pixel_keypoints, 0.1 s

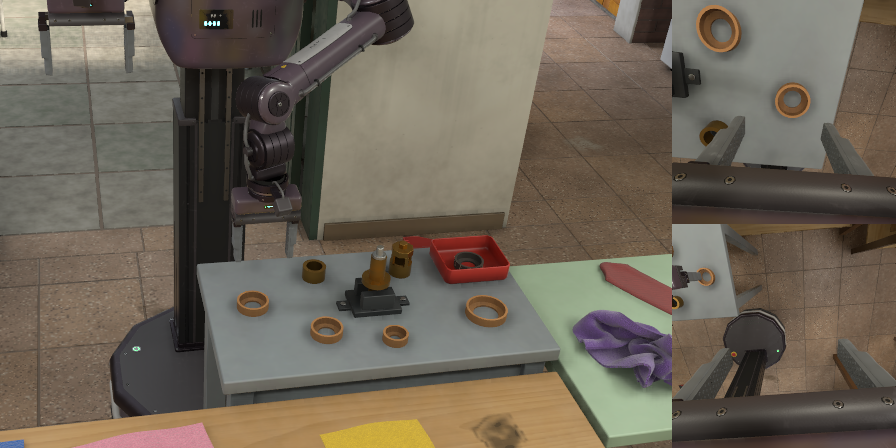R -385 -248 1555, -8 84 54, -96 7 -26, 110. L -125 48 1726, -8 84 54, -96 7 -26, 79. Base. Camera 1094, 8 -84 -53

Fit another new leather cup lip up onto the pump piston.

R250152500 L420482508389572508445565508 B500500500
